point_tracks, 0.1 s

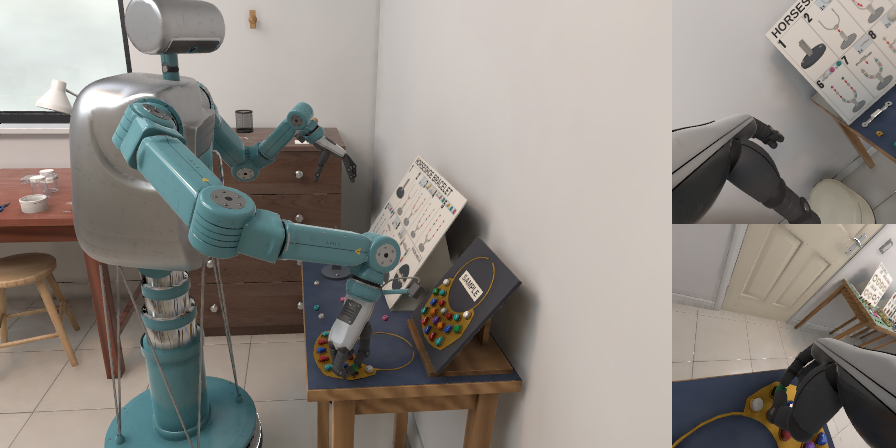R 30 268 889, 8 89 45, -66 38 -64, 2, tips 18 34 106, 19 57 108, 6 44 63. L -6 -144 1547, -1 93 36, -100 2 -8, 96, tips 15 12 123, 21 -106 124, 4 -106 125. Base. Camera 581, 2 -93 -36
0: (347.3, 316.4, 0.835)
1: (355.4, 365.7, 0.896)
2: (347.7, 372.6, 0.882)
3: (0.018, 0.034, 0.106)
4: (0.019, 0.057, 0.108)
5: (0.006, 0.044, 0.063)
10: (333.6, 140.3, 1.504)
11: (315.0, 177.9, 1.543)
12: (351.3, 177.5, 1.552)
13: (0.015, 0.012, 0.123)
14: (0.021, -0.106, 0.124)
15: (0.004, -0.106, 0.125)
base: (0.000, 0.000, 0.000)

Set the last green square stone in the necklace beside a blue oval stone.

0: (347.3, 319.3, 0.838)
1: (355.3, 368.8, 0.897)
2: (348.1, 375.0, 0.885)
3: (0.018, 0.040, 0.104)
4: (0.020, 0.052, 0.106)
5: (0.006, 0.044, 0.064)
10: (333.7, 140.3, 1.504)
11: (315.0, 177.9, 1.543)
12: (351.3, 177.5, 1.552)
